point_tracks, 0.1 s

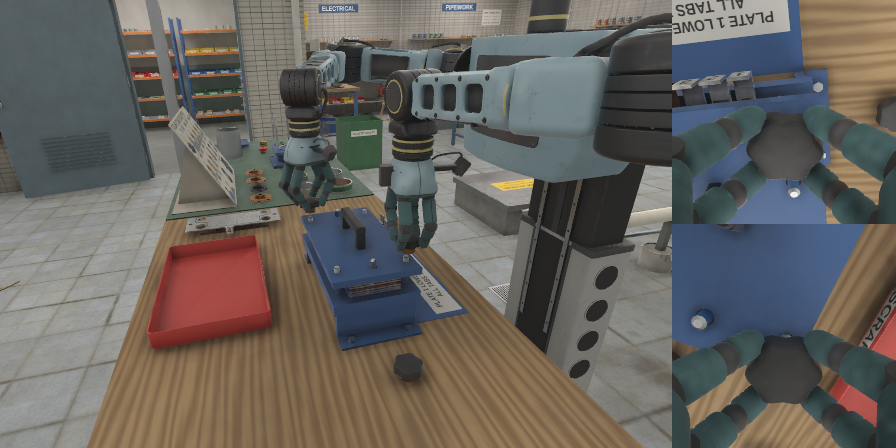R -56 -50 802, 3 91 41, -79 28 -55, 20, tips 19 -18 129, 19 18 130, -19 17 130, -19 -17 130. L 118 21 632, 3 91 41, 14 41 -90, 19, tips 20 18 129, 19 -17 130, -19 -17 130, -19 18 130. Base. Camera 1291, -3 -91 -41
0: (304.3, 141.0, 0.753)
1: (316.0, 196.7, 0.813)
2: (299.9, 201.4, 0.791)
3: (0.019, -0.018, 0.129)
4: (0.019, 0.018, 0.130)
5: (-0.019, 0.017, 0.130)
6: (-0.019, -0.017, 0.130)
10: (410.7, 164.1, 0.582)
11: (411.1, 241.3, 0.614)
12: (403.7, 230.8, 0.650)
13: (0.020, 0.018, 0.129)
14: (0.019, -0.017, 0.130)
15: (-0.019, -0.017, 0.130)
16: (-0.019, 0.018, 0.130)
base: (0.000, 0.000, 0.000)

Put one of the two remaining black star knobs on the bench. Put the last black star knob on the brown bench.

0: (300.8, 131.6, 0.783)
1: (310.4, 187.3, 0.836)
2: (298.9, 188.8, 0.830)
3: (0.018, -0.004, 0.124)
4: (0.019, -0.007, 0.118)
5: (-0.019, -0.005, 0.119)
6: (-0.019, 0.006, 0.119)
10: (425.0, 163.3, 0.544)
11: (420.1, 243.3, 0.583)
12: (420.8, 236.3, 0.605)
13: (0.019, 0.005, 0.124)
14: (0.020, 0.006, 0.119)
15: (-0.018, 0.006, 0.118)
16: (-0.018, -0.007, 0.118)
